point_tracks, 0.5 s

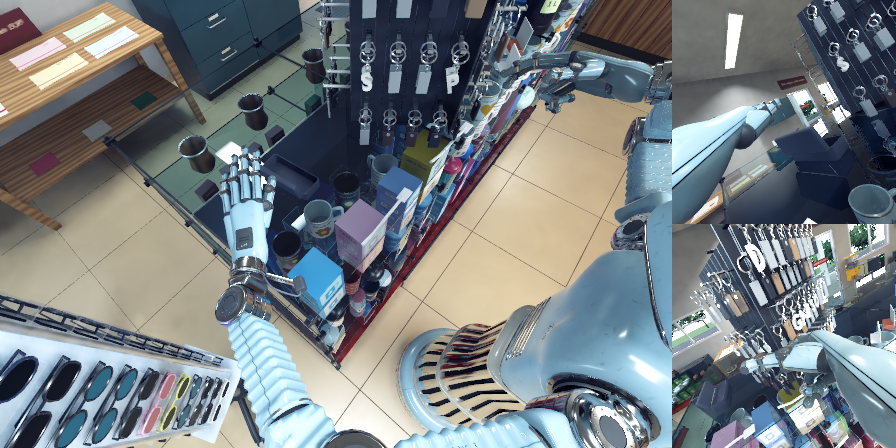R 370 -239 580, -79 55 28, -33 -76 55, 84, tips 76 60 112, 26 167 122, 7 154 127, -9 58 71, -18 57 96. L -146 -35 678, 14 -10 98, 22 97 7, 54, tips 58 -140 61, 29 -204 87, 5 -218 91, -19 -206 87, -44 -175 76. Camera 1428, -5 -49 -87
0: (597.3, 50.9, 0.546)
1: (551.6, 111.4, 0.551)
2: (513.7, 81.8, 0.609)
3: (0.076, 0.060, 0.112)
4: (0.026, 0.167, 0.122)
5: (0.007, 0.154, 0.127)
6: (-0.009, 0.058, 0.071)
7: (-0.018, 0.057, 0.096)
10: (245.2, 210.4, 0.560)
11: (272.7, 223.3, 0.681)
12: (264.7, 190.5, 0.676)
13: (0.058, -0.140, 0.061)
14: (0.029, -0.204, 0.087)
15: (0.005, -0.218, 0.091)
16: (-0.019, -0.206, 0.087)
17: (-0.044, -0.175, 0.076)

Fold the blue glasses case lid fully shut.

0: (597.4, 51.0, 0.546)
1: (551.7, 111.5, 0.551)
2: (513.8, 82.0, 0.608)
3: (0.077, 0.060, 0.112)
4: (0.025, 0.167, 0.123)
6: (-0.010, 0.058, 0.073)
7: (-0.015, 0.055, 0.090)
10: (254.0, 207.5, 0.568)
11: (271.6, 225.9, 0.688)
12: (270.4, 192.7, 0.687)
13: (0.057, -0.141, 0.061)
14: (0.029, -0.203, 0.088)
15: (0.005, -0.217, 0.092)
